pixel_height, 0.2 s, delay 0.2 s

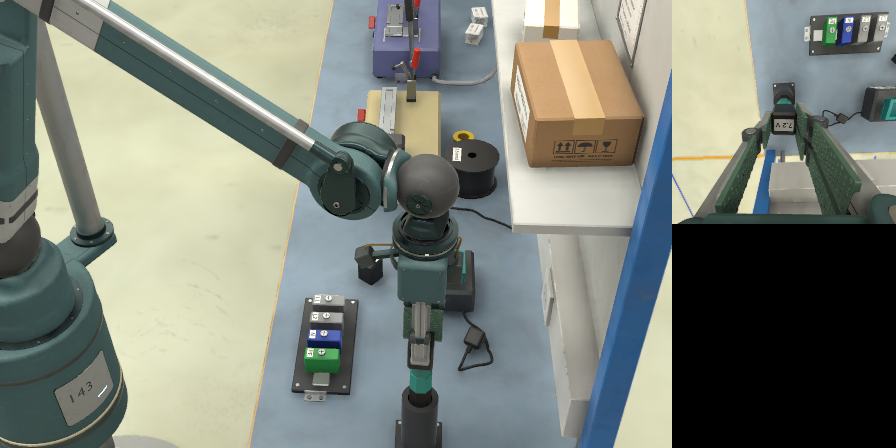R 91 1031 890, 0 100 0, 15 0 99, 39. Camera 1296, -3 66 75, 100 4 0

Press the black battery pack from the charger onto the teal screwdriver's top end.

R420348245500500500461
